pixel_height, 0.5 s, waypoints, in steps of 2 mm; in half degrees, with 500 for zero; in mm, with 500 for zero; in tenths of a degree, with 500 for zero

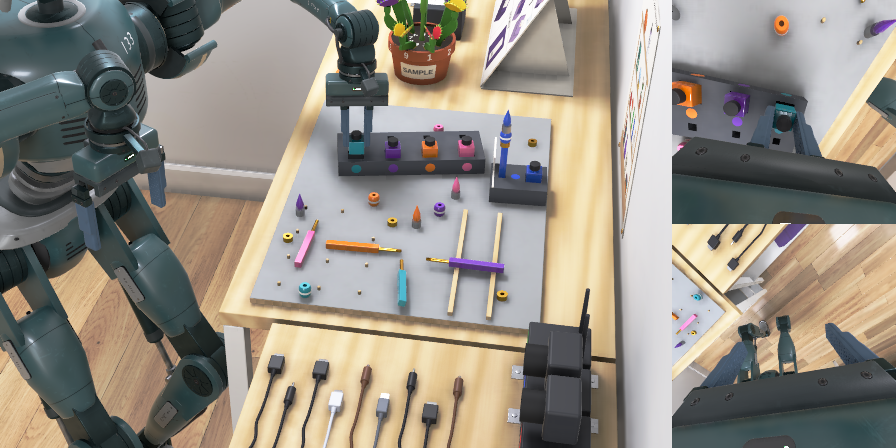R -288 878 1211, 0 100 0, -60 0 -80, 110. L 29 1088 1742, -1 99 -14, -100 -1 -2, 27. Base. Camera 1967, 0 59 81, 100 1 0

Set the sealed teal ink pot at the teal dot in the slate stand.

R125217544 L355139438500499500473 B500500500
